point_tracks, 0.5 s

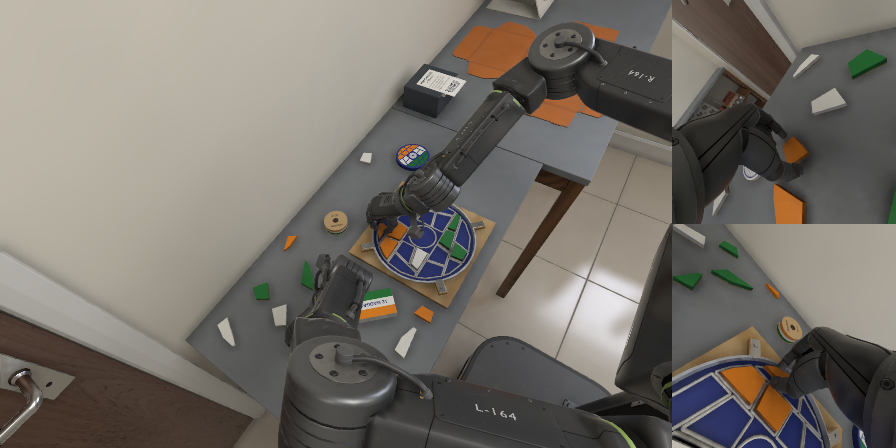R 102 11 851, 9 55 83, -91 -30 30, 4, tips 13 27 104, 13 51 106, 5 37 61, -8 34 54, -18 33 49. L -55 226 743, 10 55 83, 86 -47 21, 27, tips 12 -12 105, 13 -66 106, 5 -37 63, -8 -34 55, -18 -32 50. Base. Camera 757, -9 -55 -83
0: (380.7, 195.8, 0.751)
1: (385.2, 229.5, 0.847)
2: (375.2, 226.3, 0.854)
3: (0.013, 0.027, 0.104)
4: (0.013, 0.051, 0.106)
5: (0.005, 0.037, 0.061)
6: (-0.008, 0.034, 0.054)
7: (-0.018, 0.033, 0.049)
10: (295.9, 316.4, 0.644)
11: (317.4, 330.9, 0.748)
12: (296.7, 343.6, 0.738)
13: (0.012, -0.012, 0.105)
14: (0.013, -0.066, 0.106)
15: (0.005, -0.037, 0.063)
16: (-0.008, -0.034, 0.055)
17: (-0.018, -0.032, 0.050)
base: (0.000, 0.000, 0.000)

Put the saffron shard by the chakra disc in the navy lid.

0: (380.7, 196.5, 0.753)
1: (385.9, 230.3, 0.849)
2: (374.6, 226.7, 0.857)
3: (0.013, 0.025, 0.104)
4: (0.013, 0.053, 0.106)
7: (-0.018, 0.033, 0.048)
10: (296.9, 318.3, 0.651)
11: (312.6, 335.6, 0.753)
12: (302.8, 341.6, 0.748)
13: (0.012, -0.023, 0.104)
14: (0.013, -0.055, 0.105)
17: (-0.018, -0.032, 0.051)
